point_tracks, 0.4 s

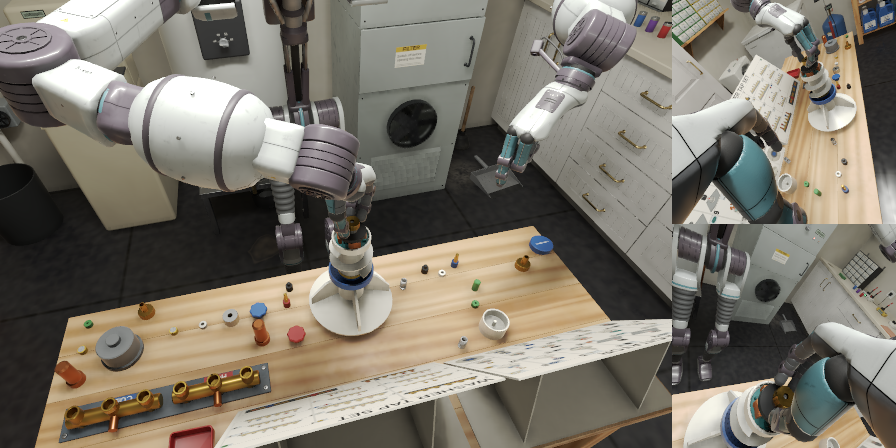R 28 -7 767, 4 70 71, 46 -65 61, 32, tips 21 32 153, 34 84 155, 9 84 154. L 366 -118 812, 2 69 72, 71 -52 48, 56, tips 21 -6 153, 21 -110 155, 9 -54 92. Camera 835, -2 -70 -72
0: (348.4, 169.9, 0.682)
1: (343.5, 228.1, 0.751)
2: (355.2, 211.0, 0.783)
3: (0.021, 0.032, 0.153)
4: (0.034, 0.084, 0.155)
5: (0.009, 0.084, 0.154)
10: (534.7, 112.9, 0.726)
11: (523.4, 157.2, 0.830)
12: (505.0, 173.8, 0.794)
13: (0.021, -0.006, 0.153)
14: (0.021, -0.110, 0.155)
15: (0.009, -0.054, 0.092)

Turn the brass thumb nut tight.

0: (350.6, 170.1, 0.680)
1: (354.4, 227.0, 0.752)
2: (347.1, 211.6, 0.781)
3: (0.021, 0.037, 0.153)
4: (0.034, 0.078, 0.155)
5: (0.009, 0.080, 0.154)
10: (535.3, 112.6, 0.725)
11: (523.8, 157.1, 0.830)
12: (505.6, 173.7, 0.793)
13: (0.021, -0.005, 0.153)
15: (0.009, -0.054, 0.093)
